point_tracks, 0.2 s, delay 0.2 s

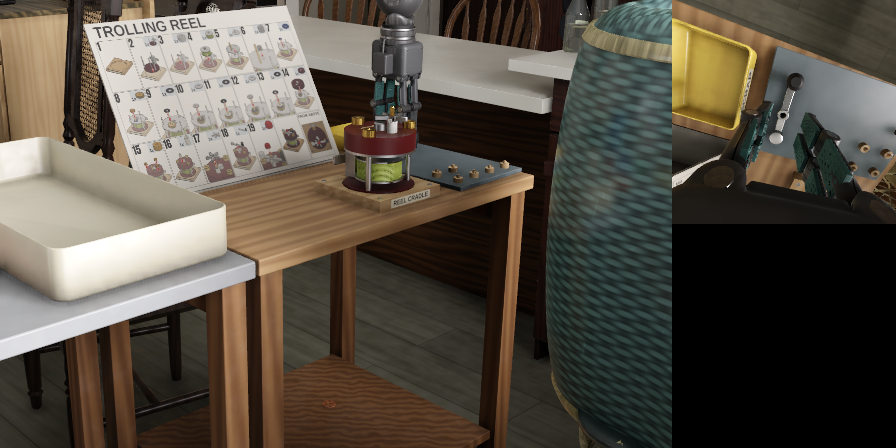R 108 -188 1791, -1 94 34, 71 25 -66, 40. Camera 473, 1 -95 -33
0: (396.1, 55.2, 1.750)
1: (381.8, 117.6, 1.810)
2: (406.2, 123.4, 1.771)

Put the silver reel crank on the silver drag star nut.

0: (394.8, 75.3, 1.763)
1: (383.2, 137.3, 1.819)
2: (402.2, 142.1, 1.788)
